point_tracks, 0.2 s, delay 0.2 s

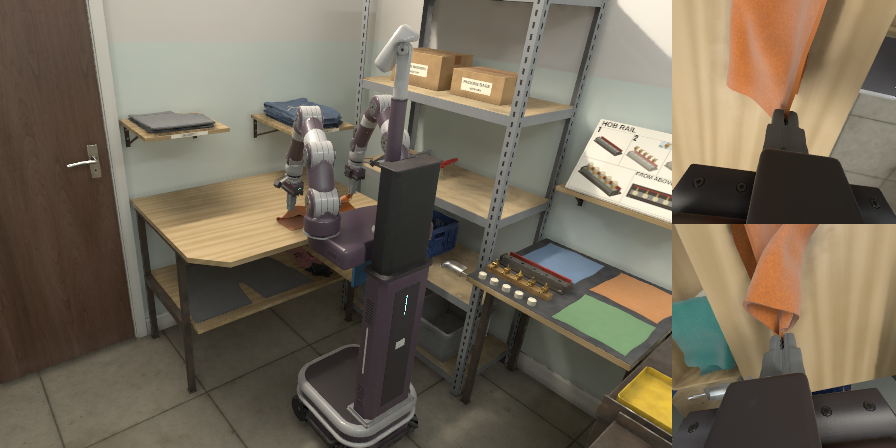R 75 -155 2250, -11 87 48, -62 -44 65, 2. L -192 -73 2058, -12 86 50, 61 46 -64, 3. Base. Camera 1744, 6 -90 -43
0: (354.4, 165.9, 2.192)
1: (352.6, 190.7, 2.243)
2: (349.5, 188.8, 2.257)
10: (292.0, 180.4, 1.998)
11: (291.3, 207.1, 2.051)
12: (288.4, 204.7, 2.065)
base: (0.000, 0.000, 0.000)

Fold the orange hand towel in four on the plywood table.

0: (353.6, 156.2, 2.143)
1: (351.0, 181.4, 2.198)
2: (348.3, 179.6, 2.210)
10: (288.4, 169.0, 1.941)
11: (287.1, 196.3, 1.996)
12: (284.4, 194.1, 2.009)
